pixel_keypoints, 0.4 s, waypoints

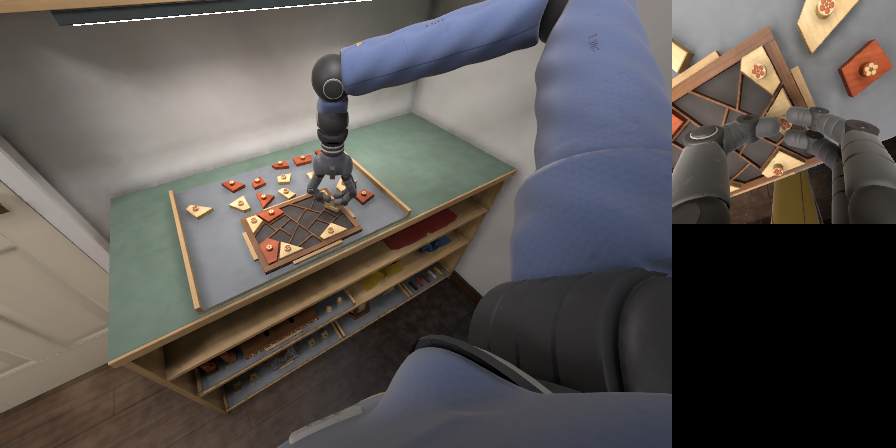R -10 -72 817, -1 68 73, 100 1 0, 5, tips 0 -16 159, 15 11 161, -15 11 161. Base. Camera 1434, 0 -69 -73

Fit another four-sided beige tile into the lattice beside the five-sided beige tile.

R497422509494467509499468509t500503499i500497499m500497498 B500500500
